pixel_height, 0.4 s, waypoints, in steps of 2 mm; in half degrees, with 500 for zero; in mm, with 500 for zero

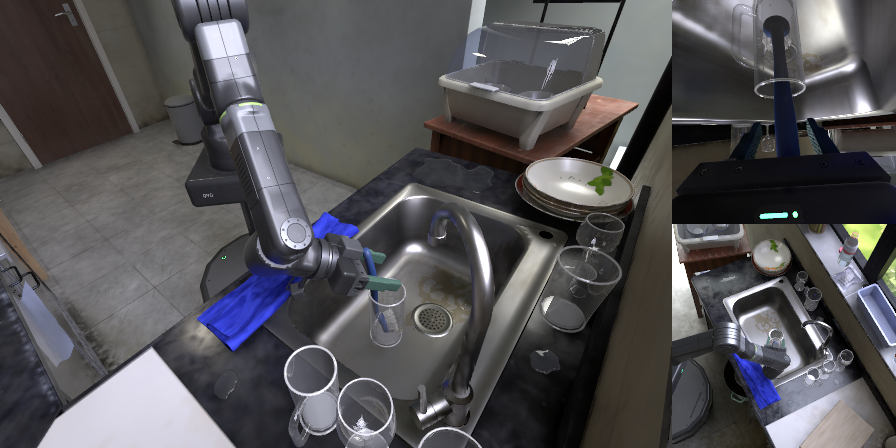R 58 470 449, 84 50 23, -26 0 96, 64. Camera 1214, -5 62 79, 100 7 0

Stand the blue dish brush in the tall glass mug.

R340249411
